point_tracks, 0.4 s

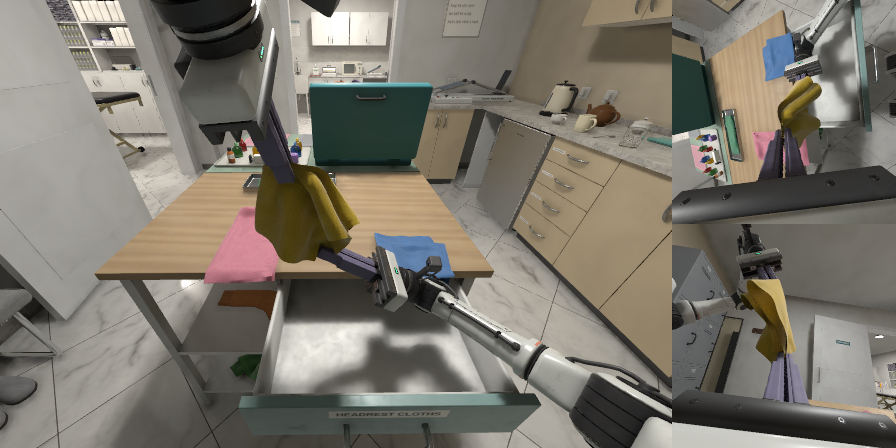R -22 51 471, -87 -41 -29, -2 -56 83, 3. L -70 -74 342, 10 43 90, 1 90 -44, 5. Base. Head 0 34. Camera 1259, 0 -83 -56
0: (375.7, 272.0, 0.506)
1: (323.5, 253.8, 0.462)
2: (323.7, 246.0, 0.481)
10: (247.8, 89.1, 0.234)
11: (283.1, 176.6, 0.336)
12: (284.6, 162.1, 0.347)
base: (0.000, 0.000, 0.000)
head: (-0.001, 0.595)

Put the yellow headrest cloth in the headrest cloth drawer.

0: (378.8, 269.5, 0.502)
1: (325.6, 251.5, 0.460)
2: (325.8, 244.7, 0.477)
10: (243.7, 90.9, 0.236)
11: (281.8, 176.5, 0.339)
12: (283.0, 164.8, 0.347)
head: (-0.001, 0.597)
